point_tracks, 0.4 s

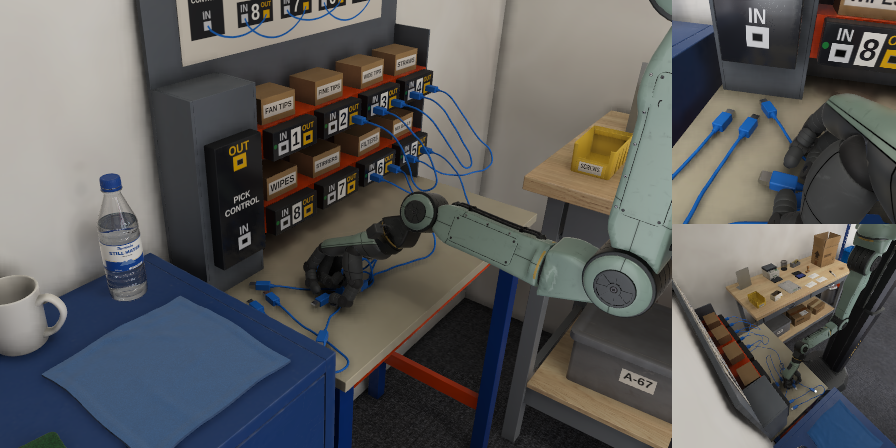R -26 143 1204, -38 92 12, -66 -36 65, 13, tips 18 33 127, 23 78 130, 8 52 90, -13 48 80. Base. Camera 714, 2 -88 -48
0: (345.7, 240.5, 1.189)
1: (327.2, 302.4, 1.193)
2: (315.8, 294.7, 1.215)
3: (0.018, 0.033, 0.127)
4: (0.023, 0.078, 0.130)
5: (0.008, 0.052, 0.090)
6: (-0.013, 0.048, 0.080)
base: (0.000, 0.000, 0.000)

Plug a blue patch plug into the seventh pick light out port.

0: (353.8, 239.5, 1.207)
1: (336.6, 301.0, 1.209)
2: (324.2, 293.4, 1.230)
3: (0.017, 0.032, 0.127)
4: (0.023, 0.078, 0.131)
